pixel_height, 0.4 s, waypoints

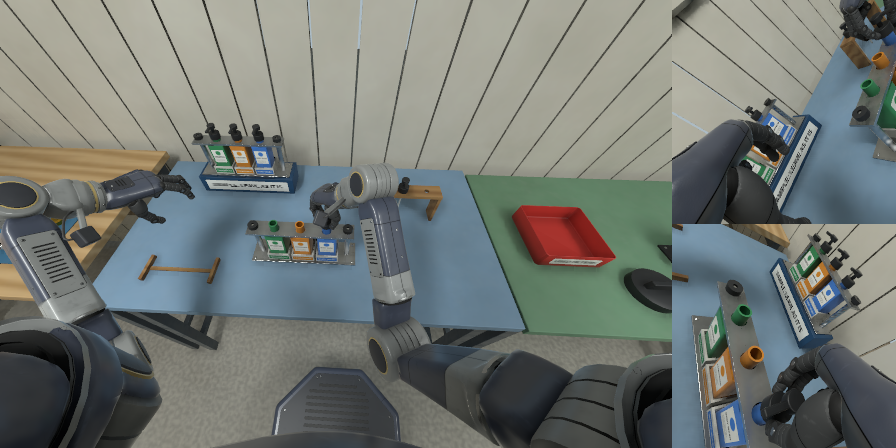R -24 499 389, 0 100 3, -70 -2 72, 24, tips 14 26 124, 23 65 125, 6 65 125, -10 43 56, -22 42 51. L -387 437 385, 9 94 33, -65 31 -69, 70, tips 15 -4 124, 24 -89 126, 6 -89 125, -10 -40 66, -21 -39 60. Base. Camera 662, 0 80 60, 100 0 0

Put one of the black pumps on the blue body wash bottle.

R325222151500500500486t501507498i499496499m500496498r500500500l500500500 L173205225500500500501t500500500i500500500m500500500r500500500l501500499 B500500500
